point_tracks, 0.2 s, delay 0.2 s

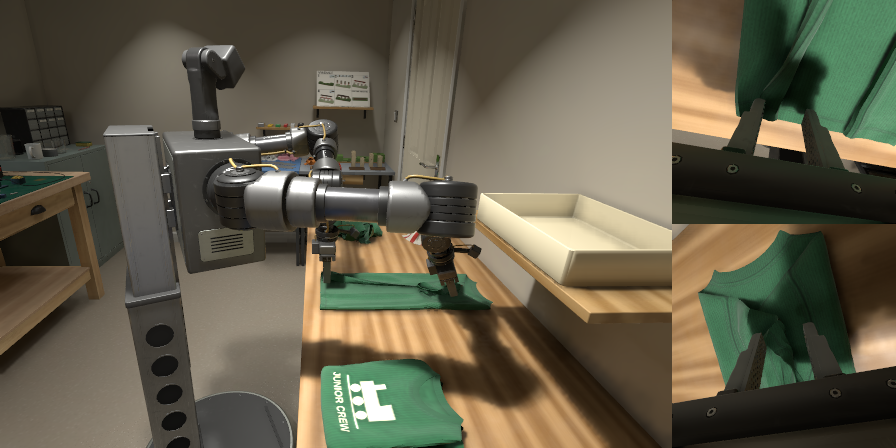R 328 174 1048, 38 72 58, -4 64 -77, 40. L -29 156 1127, -2 94 35, 5 35 -94, 40. Base. Camera 566, 2 -94 -34
0: (441.5, 256.1, 0.978)
1: (448.5, 276.4, 1.071)
2: (452.7, 292.7, 1.025)
10: (326.1, 237.8, 1.086)
11: (325.9, 278.9, 1.099)
12: (325.4, 269.5, 1.155)
base: (0.000, 0.000, 0.000)

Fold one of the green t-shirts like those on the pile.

0: (429.6, 238.0, 0.967)
1: (438.5, 264.6, 1.050)
2: (443.9, 278.3, 0.998)
10: (326.2, 224.0, 1.075)
11: (326.0, 265.6, 1.089)
12: (325.5, 256.8, 1.145)
